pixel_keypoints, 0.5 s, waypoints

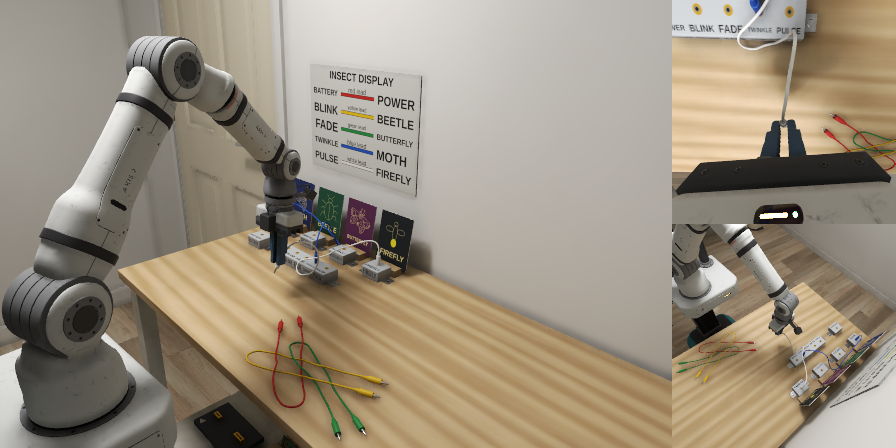R -135 80 1255, -6 95 30, 73 25 -63, 10. Base. Camera 1465, -1 -93 -37

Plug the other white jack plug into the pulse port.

R462480509475528542482531548 B500500500
